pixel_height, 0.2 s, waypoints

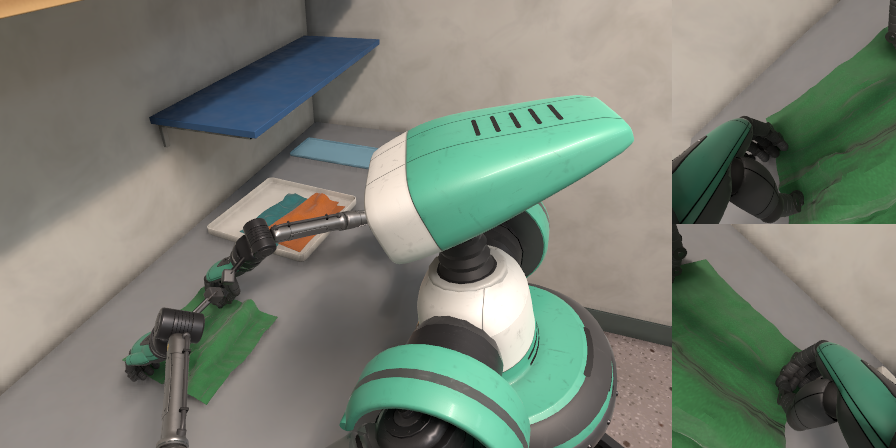R -283 746 795, 0 100 -1, -94 0 34, 0, tips 19 55 112, 21 63 123, 4 68 123, -12 80 122, -27 82 109. L -365 744 605, -1 100 2, 89 2 -46, 52, tips 15 -17 124, 21 -84 125, 4 -83 125, -12 -85 122, -28 -87 109. Base. Camera 760, -3 56 83, 100 5 0

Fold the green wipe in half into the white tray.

R227303013500500500543t496458512i500517502m500513502r500501500l500502500 L168373013500500500505t500508500i500499500m500500501r500501500l500502500 B500500500
